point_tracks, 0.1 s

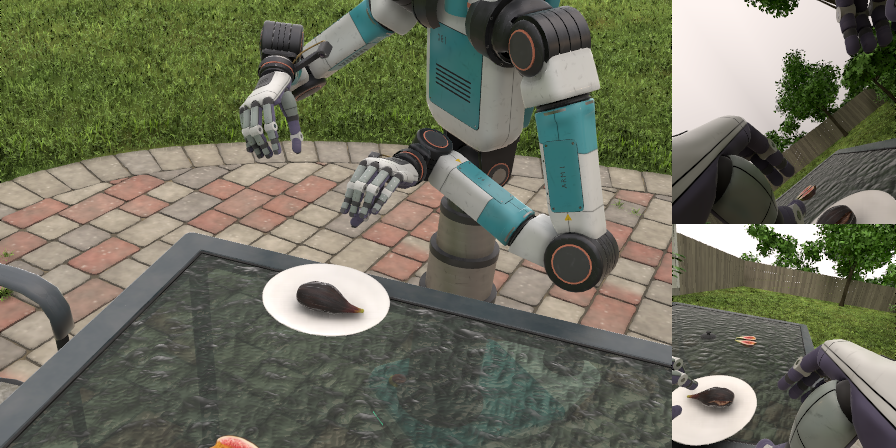R -86 -129 1369, 27 96 -1, -50 14 -85, 53, tips 15 14 122, 21 82 123, 4 82 123, -13 82 119, -28 84 106. L 27 -17 1313, -48 83 -29, 29 46 84, 24, tips 15 -28 122, 21 -67 123, 4 -67 122, -13 -67 119, -28 -70 108. Camera 732, 7 -88 -48
0: (264.3, 76.6, 1.370)
1: (295.7, 144.5, 1.401)
2: (271.3, 146.9, 1.338)
3: (0.015, 0.014, 0.122)
4: (0.021, 0.082, 0.123)
5: (0.004, 0.082, 0.123)
6: (-0.013, 0.082, 0.119)
7: (-0.028, 0.084, 0.106)
10: (386.6, 152.3, 1.348)
11: (355.7, 218.8, 1.332)
12: (348.2, 205.8, 1.295)
13: (0.015, -0.028, 0.122)
14: (0.021, -0.067, 0.123)
15: (0.004, -0.067, 0.122)
16: (-0.013, -0.067, 0.119)
17: (-0.028, -0.070, 0.108)

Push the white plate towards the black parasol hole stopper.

done
